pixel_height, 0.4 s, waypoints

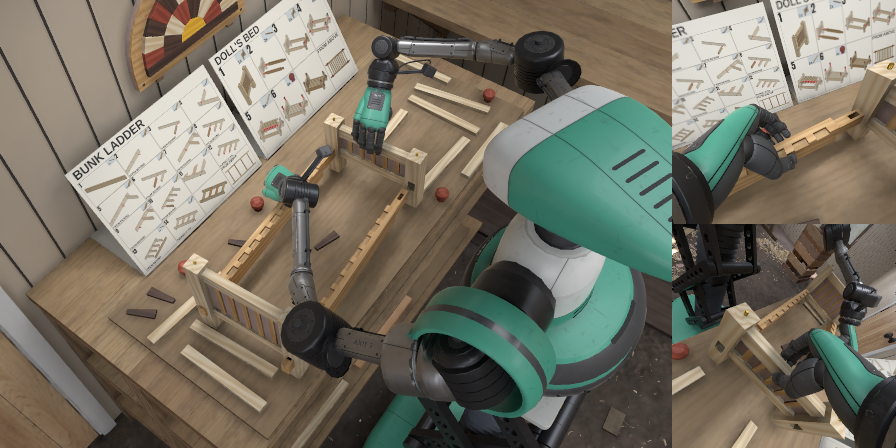R 93 1145 1031, -1 100 -5, -27 -5 -96, 12, tips 17 34 123, 20 63 126, 4 58 126, -13 54 122, -28 55 109. L -99 1202 949, 26 89 36, 79 2 -62, 27, tips 16 -25 124, 22 -68 125, 5 -66 126, -13 -64 122, -28 -64 109. Base. Camera 1320, 0 82 58, 100 0 0

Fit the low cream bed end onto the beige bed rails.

R377143178500500500489t501532484i500484494m500491496r501495498l500500500 L313190160499499500532t499515501i500484500m499483500r500481499l500479500 B500500500
